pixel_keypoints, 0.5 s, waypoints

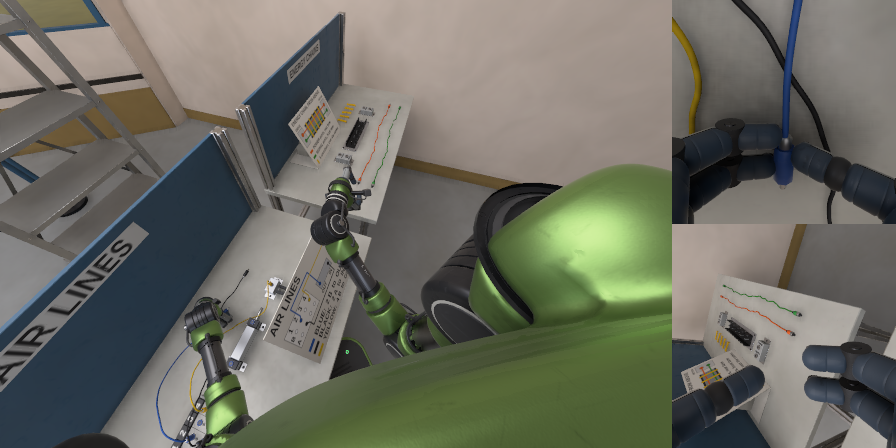R 65 -118 733, 42 -27 87, 17 96 22, 24, tips 0 -21 129, 12 20 130, -12 20 131. L -442 358 885, 4 50 86, -77 -54 35, 7, tips 0 13 127, 12 -10 129, -12 -11 130. Base. Camera 948, 0 -55 -84

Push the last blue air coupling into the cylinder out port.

R504454499518433498521457501t500500500i500500500m500500500 L379667316377673317379680322t500495498i500504498m500507497 B500500500
